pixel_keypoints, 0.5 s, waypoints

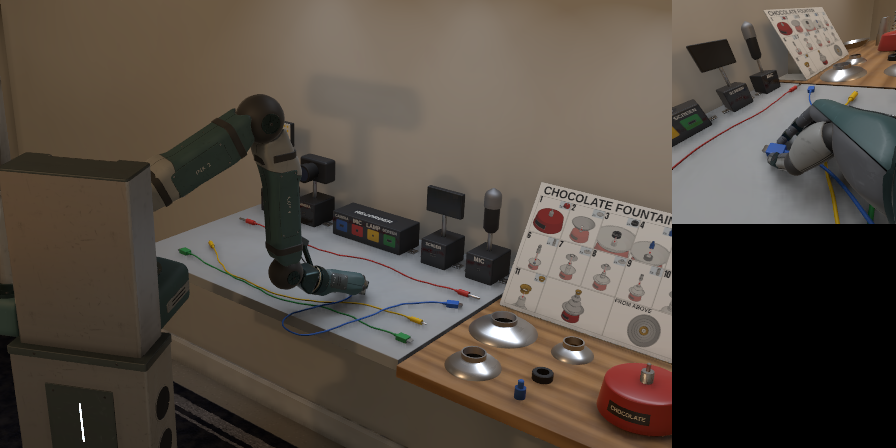R 46 150 2154, 21 24 95, 97 9 -24, 8, tips 16 30 124, 16 61 125, 7 45 63. Base. Camera 946, 1 -93 -37

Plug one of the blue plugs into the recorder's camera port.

R508579500514592500522593500t500503499i500498500m500500500 B500500500
